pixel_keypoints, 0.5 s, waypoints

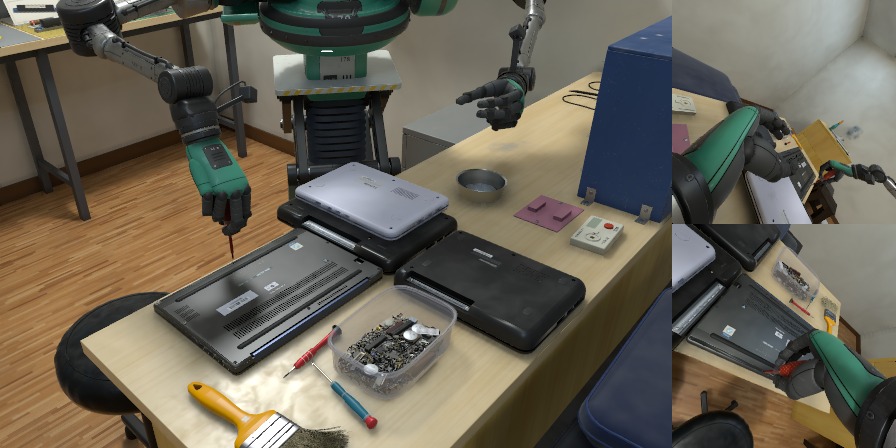R -172 -2 965, -13 80 58, 64 52 -57, 10, tips 15 33 124, 23 59 125, 6 56 125, -10 43 56, -22 42 51. L 247 -215 1084, -89 27 -38, -46 -42 78, 42, tips 15 -18 124, 23 -75 126, 6 -75 125, -10 -40 66, -21 -39 60. Base. Camera 584, -2 -86 -51

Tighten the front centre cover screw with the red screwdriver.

R397390522387495490400496513t501516494i499490497m500496498r500500500l500500500 L687301500624314502648328498t500500500i500500500m500500500r500500500l500500500 B500500500
